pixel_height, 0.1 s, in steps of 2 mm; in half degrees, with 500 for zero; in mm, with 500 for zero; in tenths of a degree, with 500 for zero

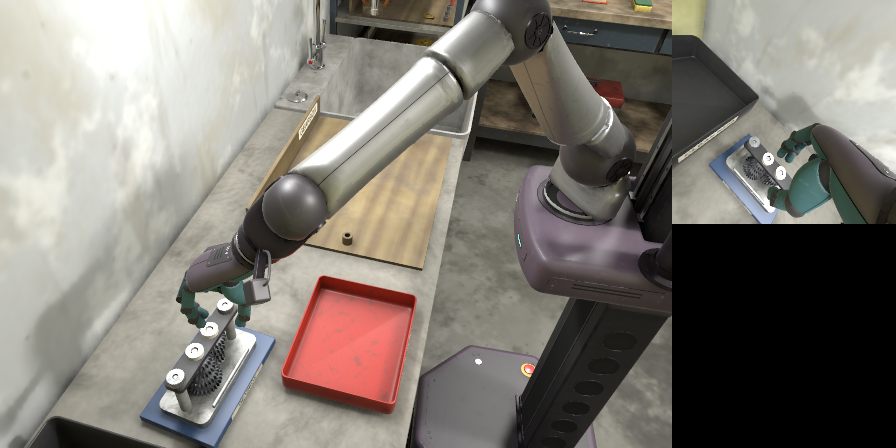R -157 611 460, 0 100 -1, -99 0 10, 40, tips 15 19 124, 23 74 126, 7 75 125, -10 40 66, -22 39 59. Base. Camera 1697, 1 68 73, 100 -1 0

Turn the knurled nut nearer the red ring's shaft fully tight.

R241303550500500499501t500500500i500500500m500500500r500500499l500500499 B500500500
